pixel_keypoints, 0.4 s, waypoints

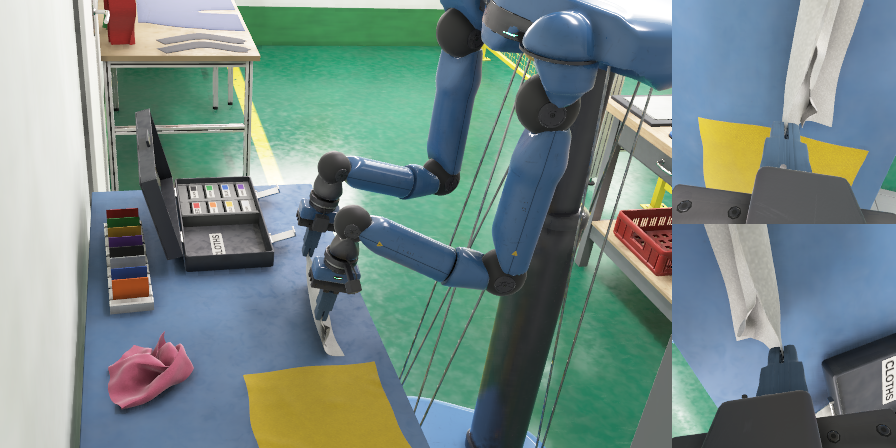R -67 62 1887, -28 84 46, -95 -17 -26, 2. L -31 187 1676, -29 84 46, 95 18 27, 2. Base. Camera 1102, 8 -86 -50

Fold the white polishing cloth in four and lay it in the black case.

R494446490480511490469505490 L496530487480600487467594487 B500500500
